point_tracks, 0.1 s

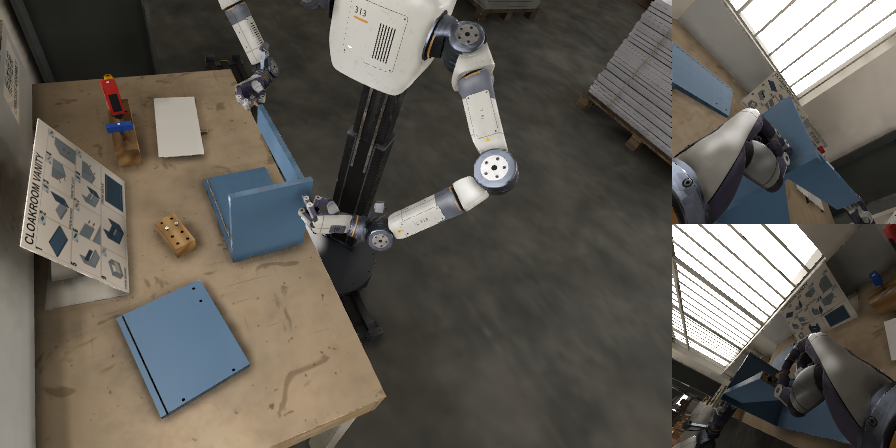R -250 -372 1275, 42 75 -51, -89 24 -39, 0, tips 18 38 105, 19 56 108, 6 45 63, -10 43 56, -22 42 51. L -81 -71 1088, -64 -69 34, 74 -44 51, 0, tips 21 -44 80, 18 -47 124, 6 -44 75, -10 -40 66, -23 -39 60. Base. Camera 1888, 16 -63 -76
0: (242.4, 80.9, 1.336)
1: (257.5, 102.6, 1.279)
2: (251.3, 103.4, 1.271)
3: (0.018, 0.038, 0.105)
4: (0.019, 0.056, 0.108)
5: (0.006, 0.045, 0.063)
6: (-0.010, 0.043, 0.056)
7: (-0.022, 0.042, 0.051)
10: (333.5, 227.6, 1.047)
11: (307.5, 194.8, 1.093)
12: (301.6, 197.8, 1.083)
13: (0.021, -0.044, 0.080)
14: (0.018, -0.047, 0.124)
15: (0.006, -0.044, 0.075)
16: (-0.010, -0.040, 0.066)
17: (-0.023, -0.039, 0.060)
base: (0.000, 0.000, 0.000)

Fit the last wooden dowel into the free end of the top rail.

0: (244.7, 82.8, 1.332)
1: (260.0, 104.4, 1.274)
2: (253.7, 105.2, 1.266)
3: (0.022, 0.063, 0.085)
4: (0.026, 0.030, 0.084)
7: (-0.021, 0.041, 0.051)
10: (333.4, 227.8, 1.047)
11: (307.3, 195.0, 1.093)
12: (301.5, 198.0, 1.083)
14: (0.017, -0.048, 0.124)
